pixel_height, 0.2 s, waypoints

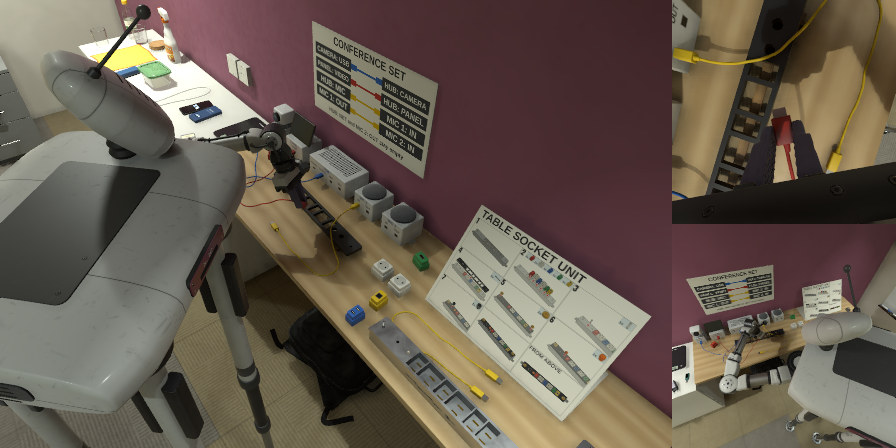R -109 915 1087, 30 94 -15, -44 0 -90, 19. Base. Camera 1007, 0 68 73, 100 0 0

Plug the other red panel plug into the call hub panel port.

R298191096500470501481 B500500500
